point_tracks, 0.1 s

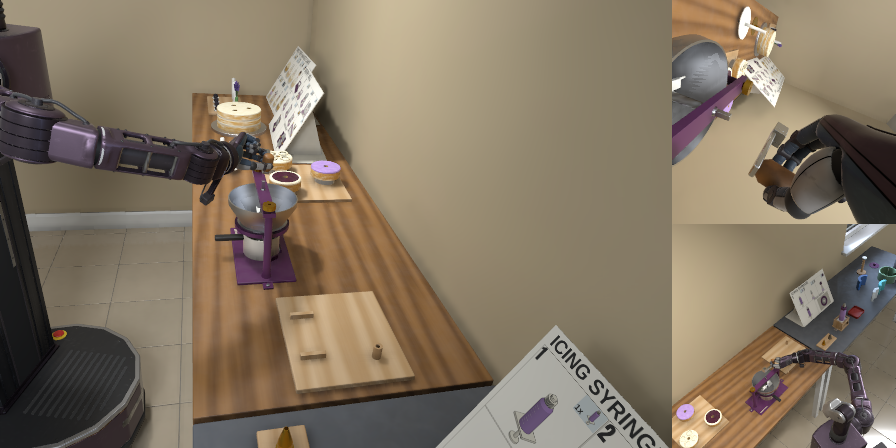R -153 -136 1094, 81 15 57, -37 -63 68, 18, tips 13 24 104, 20 55 105, 6 55 105, -8 35 47, -18 35 43. Base. Camera 707, 10 -87 -48
0: (213.2, 147.7, 1.025)
1: (267.5, 165.5, 1.081)
2: (262.8, 156.1, 1.107)
3: (0.013, 0.024, 0.104)
4: (0.020, 0.055, 0.105)
5: (0.006, 0.055, 0.105)
6: (-0.008, 0.035, 0.047)
7: (-0.018, 0.035, 0.043)
base: (0.000, 0.000, 0.000)

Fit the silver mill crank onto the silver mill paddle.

0: (213.0, 160.1, 1.036)
1: (267.1, 170.7, 1.094)
2: (263.6, 165.9, 1.111)
3: (0.016, 0.047, 0.095)
4: (0.019, 0.042, 0.101)
5: (0.004, 0.045, 0.101)
7: (-0.018, 0.035, 0.042)
